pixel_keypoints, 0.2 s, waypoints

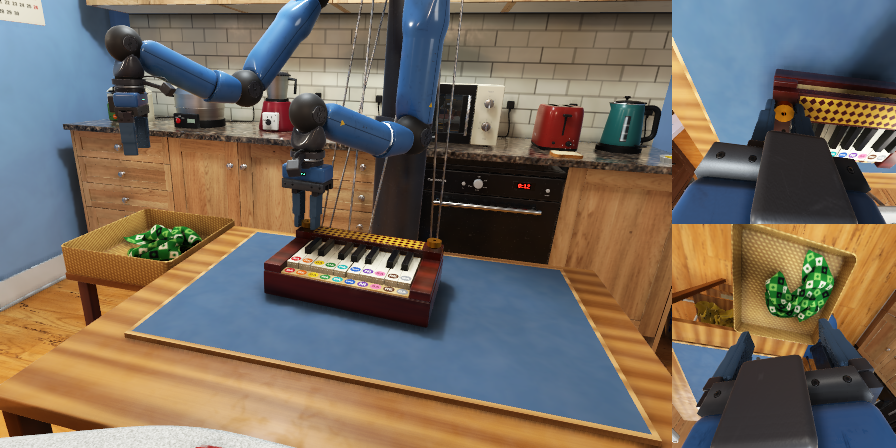R -471 -184 997, -3 94 34, -15 -34 93, 94. L -61 -5 892, -3 94 33, 91 16 -37, 27. Base. Camera 401, 3 -94 -33

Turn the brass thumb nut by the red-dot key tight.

R295304501 L471411501483498498458491505 B500500500
